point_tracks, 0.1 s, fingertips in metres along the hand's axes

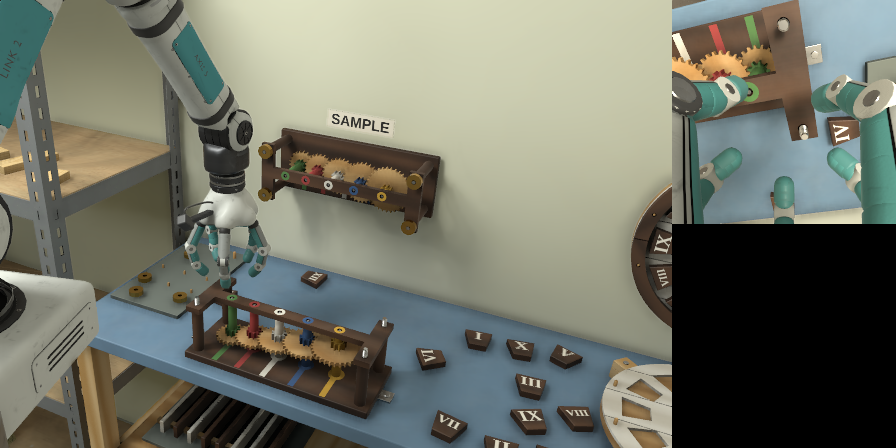R -190 73 1079, -5 91 42, -2 -42 91, 80, tips 0 -54 147, 43 -14 147, 26 36 147, -26 36 147, -42 -13 147. Base. Camera 688, 6 -90 -43
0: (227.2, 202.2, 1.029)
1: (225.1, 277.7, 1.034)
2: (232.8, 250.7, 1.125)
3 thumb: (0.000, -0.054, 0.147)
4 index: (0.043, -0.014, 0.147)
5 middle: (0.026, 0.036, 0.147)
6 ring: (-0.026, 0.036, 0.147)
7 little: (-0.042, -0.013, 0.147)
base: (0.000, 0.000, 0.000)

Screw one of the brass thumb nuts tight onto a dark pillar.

0: (216.6, 197.6, 1.043)
1: (216.4, 269.3, 1.057)
2: (219.8, 248.1, 1.130)
3 thumb: (0.000, -0.045, 0.147)
4 index: (0.032, -0.010, 0.147)
5 middle: (0.019, 0.027, 0.147)
6 ring: (-0.019, 0.027, 0.147)
7 little: (-0.031, -0.010, 0.147)
